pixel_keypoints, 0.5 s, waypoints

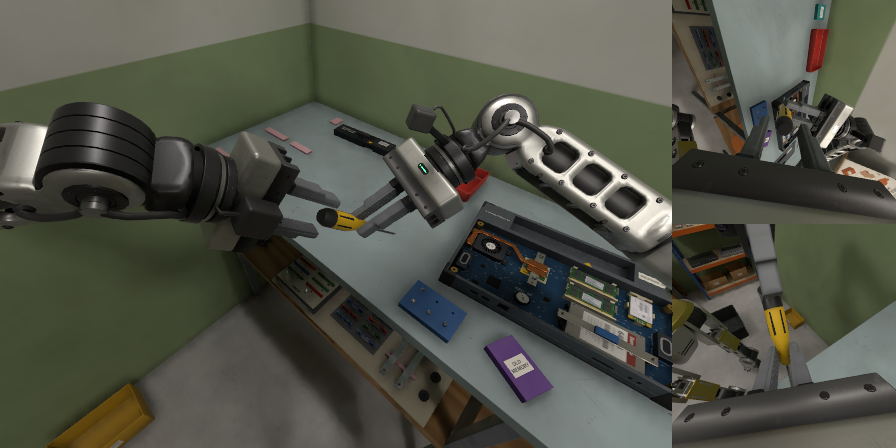R 39 -2 398, -78 56 29, -35 -77 53, 16. L -23 -11 347, 70 17 70, 55 -74 -38, 40. Base. Camera 1308, 0 -69 -72

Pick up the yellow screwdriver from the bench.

R599420500529504511523488490 L404457545
